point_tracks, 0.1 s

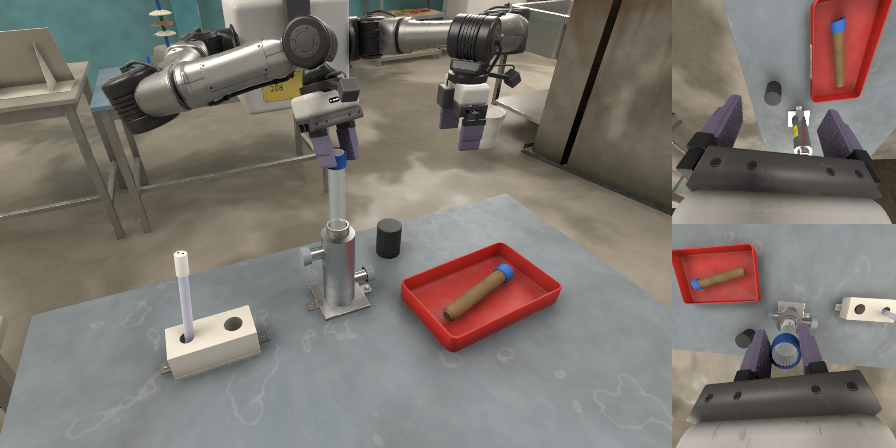R 4 -110 670, 24 93 28, -82 35 -45, 34. L 241 -180 815, 2 81 58, 14 58 -81, 94. Camera 632, -2 -81 -58
0: (318.9, 79.2, 0.637)
1: (351.2, 150.7, 0.683)
2: (323.7, 159.8, 0.658)
10: (467.7, 68.8, 0.744)
11: (469.0, 143.7, 0.769)
12: (447.4, 120.6, 0.860)

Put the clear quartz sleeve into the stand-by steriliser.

0: (319.8, 99.2, 0.655)
1: (343.0, 170.4, 0.693)
2: (333.0, 174.0, 0.684)
